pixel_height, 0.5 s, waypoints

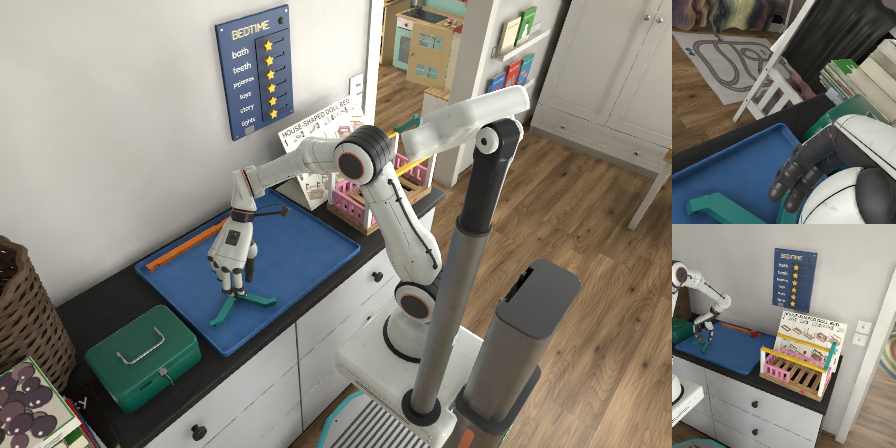R -243 1010 869, 1 100 2, -33 2 -94, 29, tips 22 42 177, 33 92 178, 9 92 178, -14 57 93, -30 55 85. Base. Camera 1086, 1 67 75, 100 -2 0

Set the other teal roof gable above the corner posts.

R245294026498500502501t500500500i500499500m500499500r500500500l500500500
